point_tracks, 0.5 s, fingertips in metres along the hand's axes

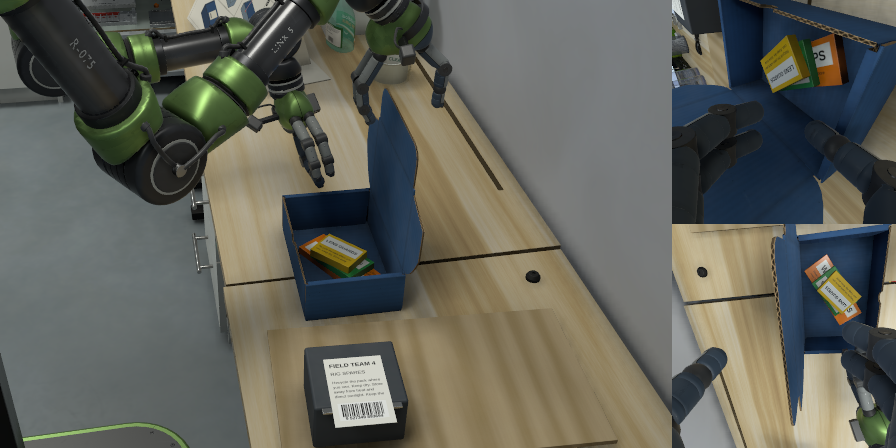R 94 -170 1265, 9 79 61, -98 18 -9, 84, tips 0 -51 145, 12 50 147, -12 50 147. L -26 -82 1454, 37 91 -16, -15 23 96, 30, tips 0 24 145, 12 -23 147, -12 -23 146. Base. Camera 922, 3 -80 -60
0: (397.7, 25.0, 1.192)
1: (436.9, 97.0, 1.270)
2: (365.8, 109.4, 1.260)
3 thumb: (0.000, -0.051, 0.145)
4 index: (0.012, 0.050, 0.147)
5 middle: (-0.012, 0.050, 0.147)
10: (292.0, 107.0, 1.473)
11: (316.8, 177.1, 1.478)
12: (320.9, 168.3, 1.430)
13 thumb: (0.000, 0.024, 0.145)
14 index: (0.012, -0.023, 0.147)
15 middle: (-0.012, -0.023, 0.146)
base: (0.000, 0.000, 0.000)

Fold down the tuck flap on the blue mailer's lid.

0: (400.4, 25.6, 1.192)
1: (439.6, 97.0, 1.271)
2: (368.5, 109.8, 1.261)
3 thumb: (0.000, -0.052, 0.145)
10: (291.8, 106.9, 1.473)
11: (316.6, 177.0, 1.478)
12: (320.6, 168.2, 1.430)
15 middle: (-0.012, -0.024, 0.146)
